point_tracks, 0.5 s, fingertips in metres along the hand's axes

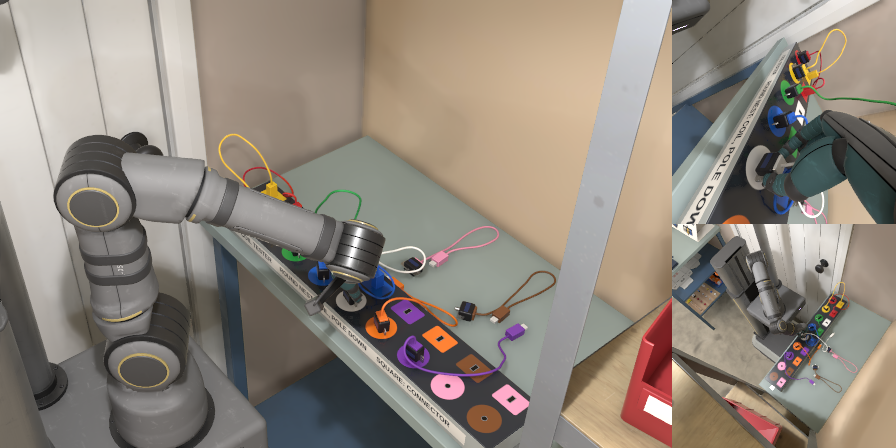R 22 95 1304, 29 64 72, -41 -60 69, 10, tips 12 24 104, 12 56 105, 6 37 53. Base. Camera 1838, 1 -76 -65
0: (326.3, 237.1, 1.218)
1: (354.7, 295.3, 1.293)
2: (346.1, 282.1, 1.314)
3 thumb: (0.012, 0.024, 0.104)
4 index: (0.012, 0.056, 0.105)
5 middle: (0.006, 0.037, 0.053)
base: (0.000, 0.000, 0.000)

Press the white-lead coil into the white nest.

0: (324.5, 242.9, 1.223)
1: (353.1, 297.2, 1.303)
2: (347.4, 288.3, 1.317)
3 thumb: (0.013, 0.041, 0.099)
4 index: (0.015, 0.041, 0.100)
5 middle: (0.006, 0.037, 0.052)
